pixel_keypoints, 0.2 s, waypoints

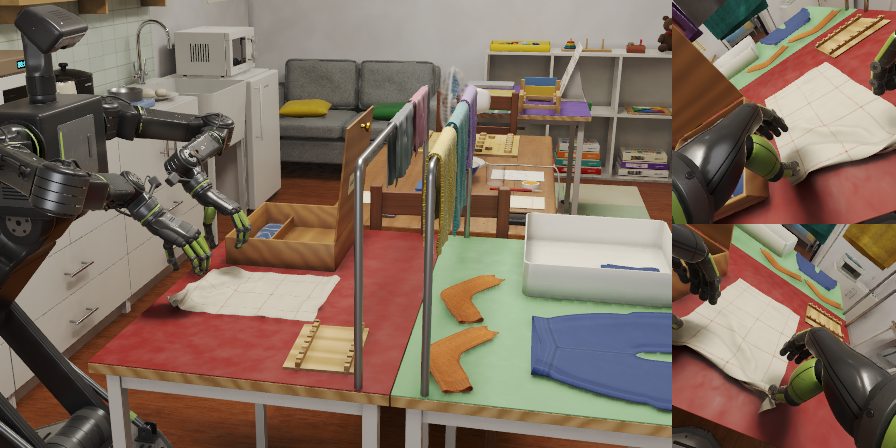R -329 94 1875, 10 90 43, 97 0 -23, 50, tips 15 14 124, 21 79 126, 4 79 126, -12 80 122, -28 82 109. L -268 48 2028, 6 99 15, -97 2 23, 50, tips 15 -14 124, 21 -79 125, 4 -79 126, -12 -80 121, -27 -82 109. Base. Camera 1527, -1 -95 -30

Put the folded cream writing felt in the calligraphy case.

R361476496357549496384548497t500500500i500500500m501500500r500499500l500500500 L398443497389516497414515497t500499500i500500501m500500500r500500500l500500500 B500500500
